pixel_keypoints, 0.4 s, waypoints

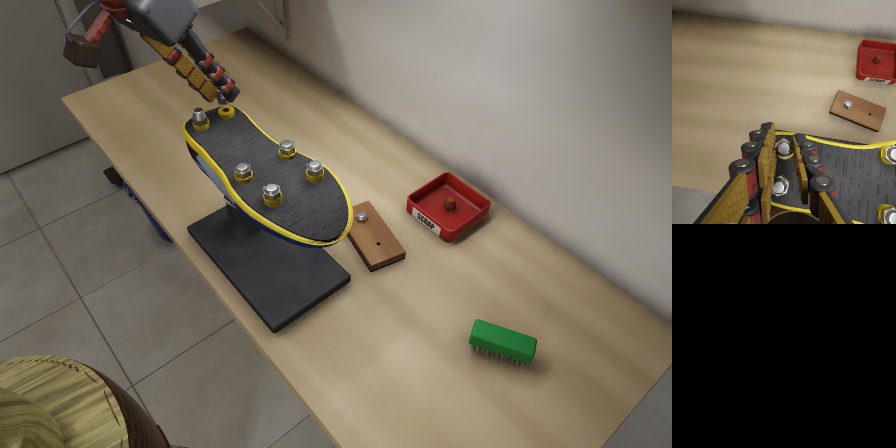R -147 -176 649, 30 32 90, 78 46 -42, 17. Camera 632, -1 -66 -75

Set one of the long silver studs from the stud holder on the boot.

R327209515375294511393308514
